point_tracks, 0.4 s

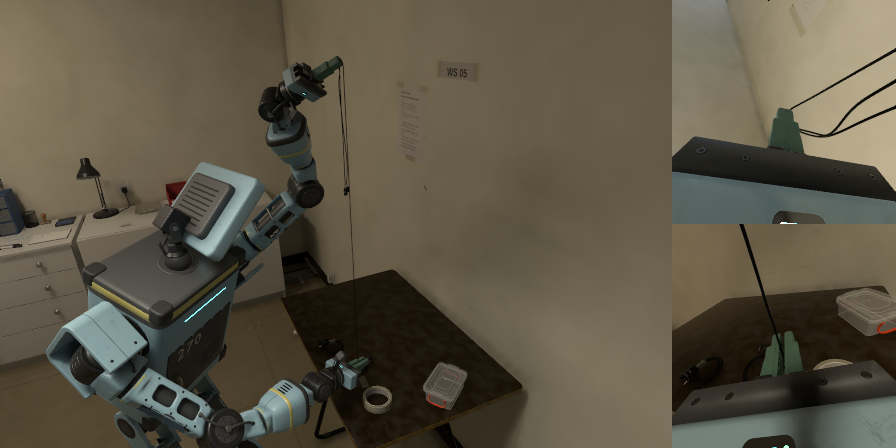R 89 452 1402, 70 -13 70, 71 23 -67, 5. L 0 -384 1018, 80 -34 -50, 55 9 83, 0. Camera 1084, -7 -92 -39
0: (336.6, 374.6, 1.318)
1: (359.3, 359.1, 1.410)
2: (364.9, 362.4, 1.394)
10: (297.2, 87.1, 1.078)
11: (337.4, 63.7, 1.027)
12: (332.8, 60.3, 1.010)

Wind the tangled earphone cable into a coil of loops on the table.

0: (336.8, 374.9, 1.319)
1: (360.0, 359.8, 1.410)
2: (364.6, 362.5, 1.396)
10: (297.3, 87.3, 1.078)
11: (337.5, 63.9, 1.027)
12: (332.8, 60.5, 1.010)
